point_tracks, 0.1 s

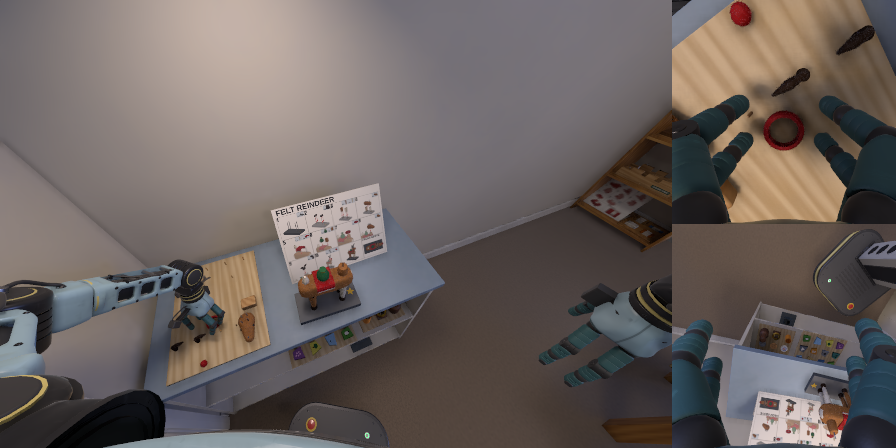R 412 203 386, -1 68 73, -80 43 -41, 112, tips 19 -66 131, 19 66 131, -19 66 131, -19 -66 131. L -418 320 719, -5 84 54, -98 -15 14, 56, tips 19 36 131, 19 -36 131, -19 -36 131, -19 36 131. Base. Camera 799, 0 -68 -73
0: (645.5, 314.4, 0.298)
1: (587.2, 317.7, 0.413)
2: (559.2, 367.6, 0.359)
3: (0.019, -0.066, 0.131)
4: (0.019, 0.066, 0.131)
5: (-0.019, 0.066, 0.131)
6: (-0.019, -0.066, 0.131)
10: (194.0, 297.8, 0.654)
11: (194.1, 320.2, 0.724)
12: (215.3, 325.2, 0.713)
13: (0.019, 0.036, 0.131)
14: (0.019, -0.036, 0.131)
15: (-0.019, -0.036, 0.131)
16: (-0.019, 0.036, 0.131)
base: (0.000, 0.000, 0.000)

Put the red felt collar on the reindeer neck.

0: (645.9, 314.8, 0.298)
1: (587.4, 317.9, 0.413)
2: (559.4, 367.9, 0.359)
10: (194.6, 298.4, 0.657)
11: (194.5, 320.5, 0.727)
12: (215.8, 325.6, 0.716)
